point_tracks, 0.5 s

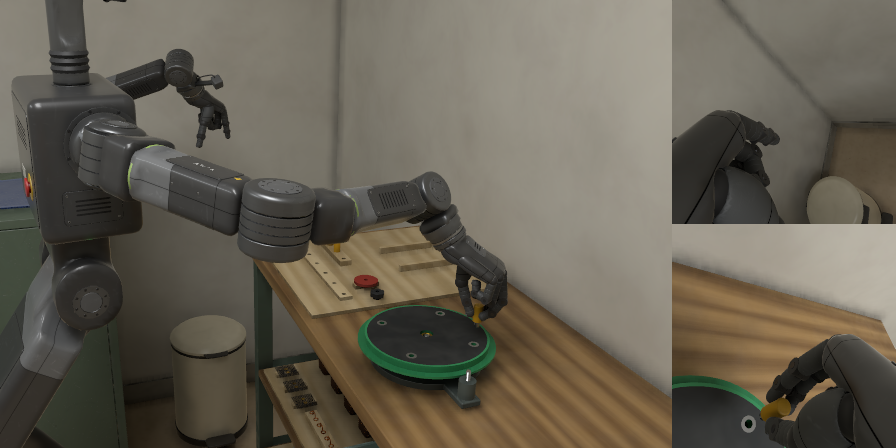R 241 146 1197, -2 94 35, 97 10 -22, 8, tips 14 35 125, 24 59 126, 6 56 125, -10 42 59, -21 40 54. L -323 -225 1865, -3 94 35, -49 29 -82, 72, tips 15 12 123, 16 -106 124, 6 -44 74, -10 -40 66, -21 -39 59. Base. Camera 668, 3 -94 -35
0: (483.5, 243.4, 1.155)
1: (468.8, 308.0, 1.200)
2: (485.4, 310.0, 1.194)
3: (0.014, 0.035, 0.125)
4: (0.024, 0.059, 0.126)
5: (0.006, 0.056, 0.125)
6: (-0.010, 0.042, 0.059)
7: (-0.021, 0.040, 0.054)
10: (211.3, 92.4, 1.823)
11: (201.8, 141.3, 1.827)
12: (223.7, 134.5, 1.903)
13: (0.015, 0.012, 0.123)
14: (0.016, -0.106, 0.124)
15: (0.006, -0.044, 0.074)
16: (-0.010, -0.040, 0.066)
17: (-0.021, -0.039, 0.059)
base: (0.000, 0.000, 0.000)

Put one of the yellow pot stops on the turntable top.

0: (481.2, 258.2, 1.160)
1: (468.8, 321.2, 1.207)
2: (480.7, 322.8, 1.202)
3: (0.016, 0.042, 0.123)
4: (0.023, 0.053, 0.125)
5: (0.006, 0.055, 0.125)
6: (-0.010, 0.042, 0.060)
10: (211.3, 92.4, 1.824)
11: (201.7, 141.3, 1.827)
12: (223.7, 134.5, 1.903)
13: (0.015, 0.013, 0.123)
14: (0.015, -0.106, 0.123)
